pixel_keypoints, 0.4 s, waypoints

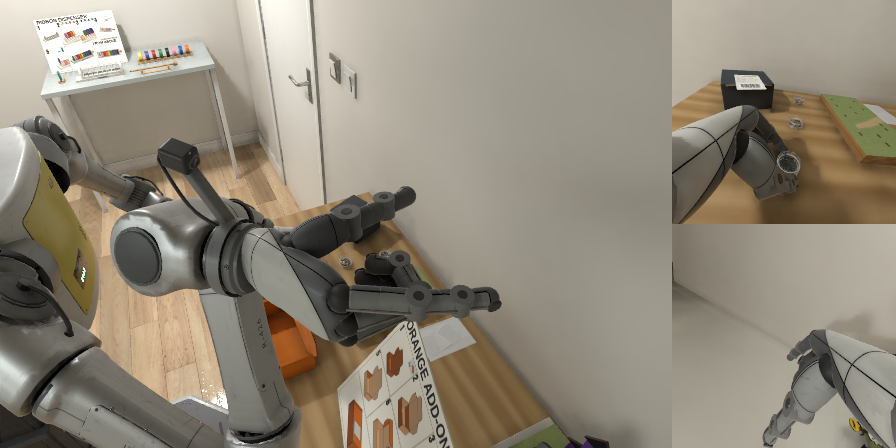R 73 11 313, 94 -32 12, 30 63 -72, 74, tips 9 -10 133, 16 112 134, 6 47 81, -11 43 71. L -80 117 1225, 44 89 7, -79 43 -44, 21, tips 14 -22 134, 17 -70 135, 7 -48 72, -11 -44 62. Base. Camera 908, -4 -75 -66

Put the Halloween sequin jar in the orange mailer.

R444601500569463505632593494t500500500i500500500m501500501r500500500 L452500497468559500474552494t501485497i502514496m500499496r500498498
